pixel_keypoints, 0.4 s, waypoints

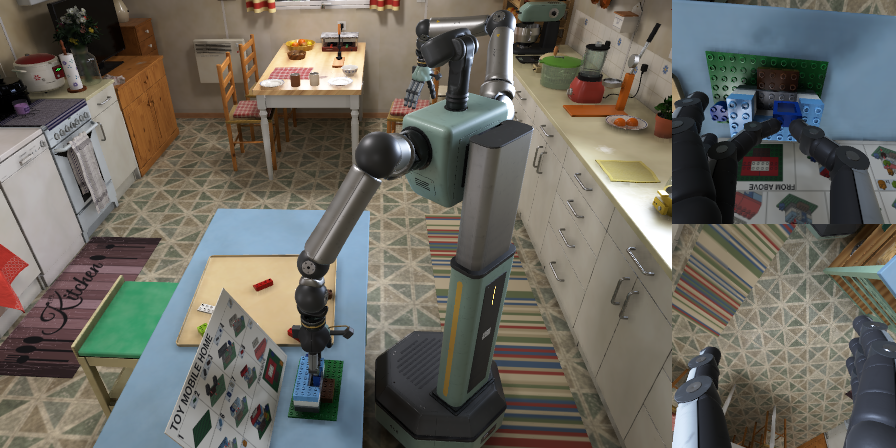R 365 -529 2048, 3 83 56, -76 38 -53, 126, tips 0 -75 145, 23 74 147, 0 74 147, -23 74 147. L -50 363 1233, 3 85 53, -10 53 -84, 8, tips 0 14 144, 23 -79 145, 0 -11 146, -23 -78 145. Base. Camera 1112, -3 -83 -56

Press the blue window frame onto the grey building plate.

R586271500 L478668509480723511480714506t500491496i500500500m500514493r500500500 B500500500
